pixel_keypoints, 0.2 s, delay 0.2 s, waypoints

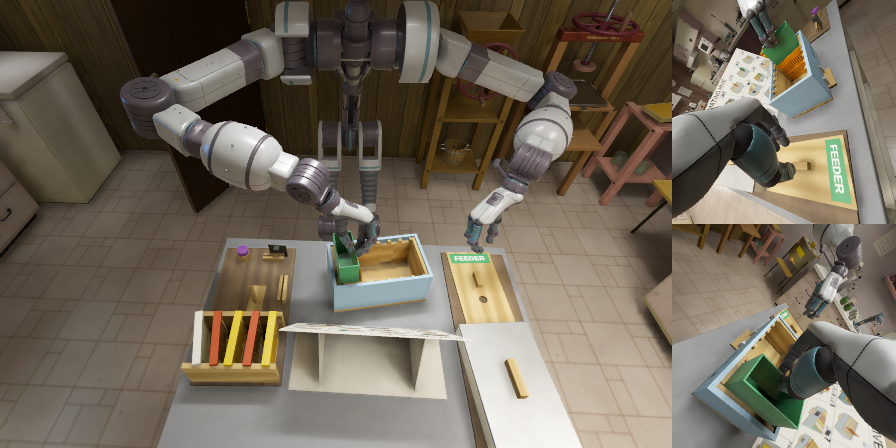R 51 64 979, 4 86 51, 97 -16 19, 0, tips 23 50 153, 30 69 153, 5 66 153. L 430 51 1046, 14 82 56, 88 -37 31, 31, tips 21 -32 153, 30 -84 155, 6 -84 154. Base. Camera 954, 0 -68 -73

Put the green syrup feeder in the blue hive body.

R517491529514547527521546527t502520492i500489496m501492496 L649473500650521498639529500t501499499i500500500m500501499 B500500500
